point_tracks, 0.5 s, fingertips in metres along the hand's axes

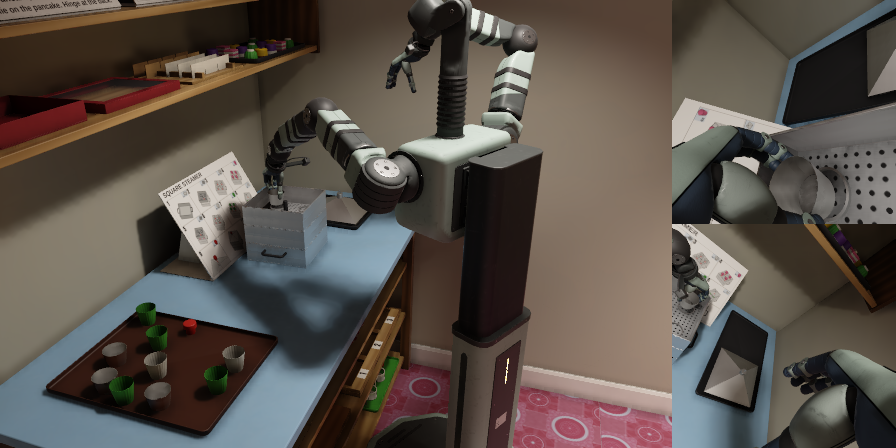R 191 -402 1700, 3 91 41, -66 -29 70, 81, tips 13 -10 103, 18 89 104, 3 90 105, -11 90 102. L -194 -102 1877, 2 91 42, 43 37 -82, 48, tips 13 -8 105, 20 -69 105, 5 -69 105, -9 -34 54. Base. Camera 863, -3 -91 -42
0: (400.7, 44.2, 1.652)
1: (412.8, 88.7, 1.665)
2: (387.7, 84.5, 1.735)
3 thumb: (0.013, -0.010, 0.103)
4 index: (0.018, 0.089, 0.104)
5 middle: (0.003, 0.090, 0.105)
6 ring: (-0.011, 0.090, 0.102)
10: (273.0, 156.3, 1.827)
11: (278.9, 195.1, 1.849)
12: (271.8, 188.2, 1.905)
13 thumb: (0.013, -0.008, 0.105)
14 index: (0.020, -0.069, 0.105)
15 middle: (0.005, -0.069, 0.105)
16 ring: (-0.009, -0.034, 0.054)
base: (0.000, 0.000, 0.000)

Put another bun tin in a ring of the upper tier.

0: (400.7, 44.3, 1.652)
1: (412.8, 88.7, 1.666)
2: (387.7, 84.5, 1.736)
10: (274.8, 160.6, 1.837)
11: (280.8, 199.2, 1.859)
12: (273.4, 192.1, 1.916)
13 thumb: (0.013, -0.007, 0.105)
15 middle: (0.005, -0.070, 0.105)
base: (0.000, 0.000, 0.001)
